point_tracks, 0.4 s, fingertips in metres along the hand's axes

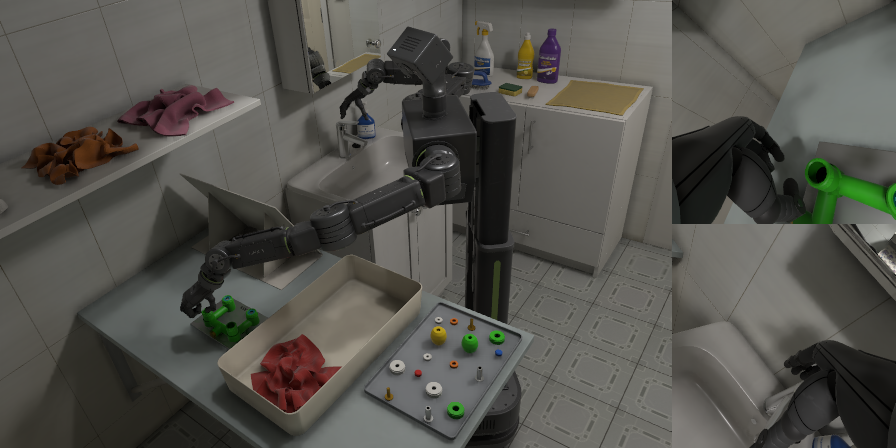R 70 -405 2091, 11 83 55, -90 -15 41, 81, tips 13 -10 103, 18 89 104, 3 90 105, -11 90 102, -24 88 86. L -358 239 1468, 11 82 56, 97 -20 10, 13, tips 15 -22 91, 14 -57 92, 5 -37 62, -8 -34 55, -18 -33 49. Base. Camera 1038, -11 -82 -55
0: (350.2, 85.4, 2.025)
1: (365.6, 116.9, 2.071)
2: (341.3, 115.1, 2.112)
3 thumb: (0.013, -0.010, 0.103)
4 index: (0.018, 0.089, 0.104)
5 middle: (0.003, 0.090, 0.105)
6 ring: (-0.011, 0.090, 0.102)
7 little: (-0.024, 0.088, 0.086)
10: (188.6, 278.4, 1.401)
11: (206.4, 311.8, 1.470)
12: (194.1, 314.5, 1.466)
13 thumb: (0.015, -0.022, 0.091)
14 index: (0.014, -0.057, 0.092)
15 middle: (0.005, -0.037, 0.062)
16 ring: (-0.008, -0.034, 0.055)
17 little: (-0.018, -0.033, 0.049)
base: (0.000, 0.000, 0.000)

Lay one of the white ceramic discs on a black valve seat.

0: (350.3, 85.4, 2.025)
1: (365.6, 117.0, 2.071)
2: (341.3, 115.1, 2.112)
10: (193.2, 275.9, 1.390)
11: (211.6, 309.6, 1.458)
12: (198.2, 312.4, 1.455)
13 thumb: (0.014, -0.020, 0.091)
14 index: (0.014, -0.059, 0.092)
16 ring: (-0.008, -0.034, 0.056)
17 little: (-0.018, -0.034, 0.049)
